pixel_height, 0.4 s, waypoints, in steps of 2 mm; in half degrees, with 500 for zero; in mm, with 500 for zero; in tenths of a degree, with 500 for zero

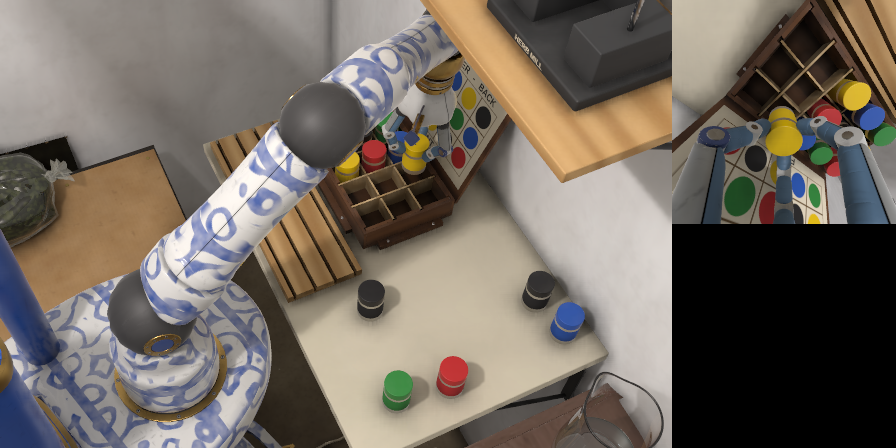R 140 1082 918, -7 100 2, -65 -6 76, 34, tips 0 -25 145, 21 12 145, -22 13 146. Base. Camera 2054, 1 82 57, 100 -1 0

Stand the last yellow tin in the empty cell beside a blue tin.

R415148480500501499485t500519492i475488486m525486486 B500500500
